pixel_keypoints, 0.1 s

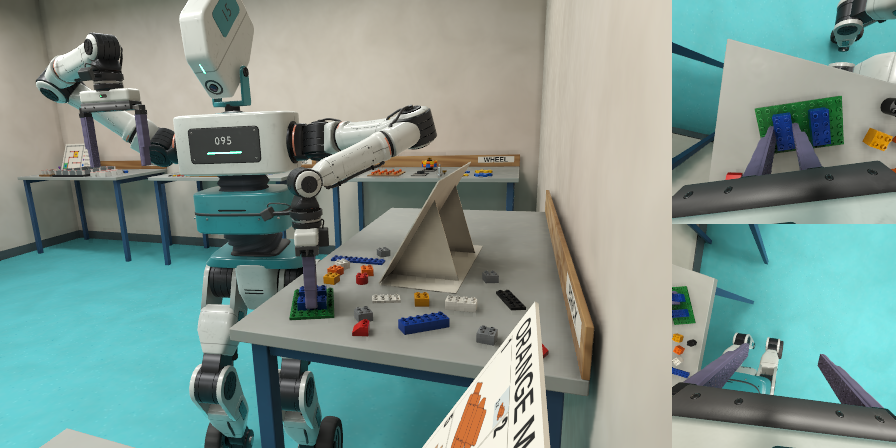R -521 -151 1107, 5 97 22, -98 0 21, 128. L -54 166 1012, 5 97 22, -2 -22 98, 31. Base. Camera 411, -5 -97 -22

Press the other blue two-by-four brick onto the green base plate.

R277329499312404499259407499 L473541503475613498474624508 B500500500
